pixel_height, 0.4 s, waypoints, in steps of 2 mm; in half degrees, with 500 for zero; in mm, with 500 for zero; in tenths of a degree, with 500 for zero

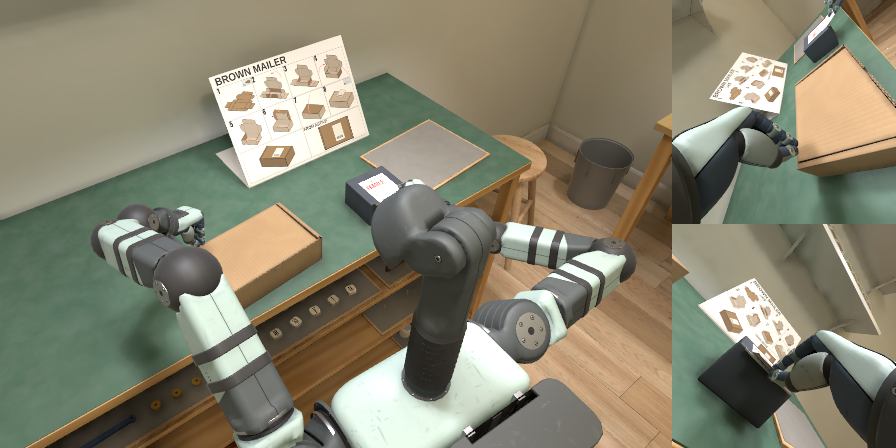R 157 866 987, -42 67 60, -39 -74 55, 0, tips 13 32 105, 15 42 105, 5 36 57, -8 34 51. L -280 818 790, 7 99 15, -37 17 -91, 0, tips 12 -34 104, 18 -42 105, 4 -41 105, -10 -42 102. Base. Camera 1753, 1 70 72, 100 -1 0

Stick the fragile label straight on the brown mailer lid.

R394186456499500500501t501509497i501493497m500501498r500501498 L198240467500500500501t500496499i500502500m500500499r500500500 B500500500
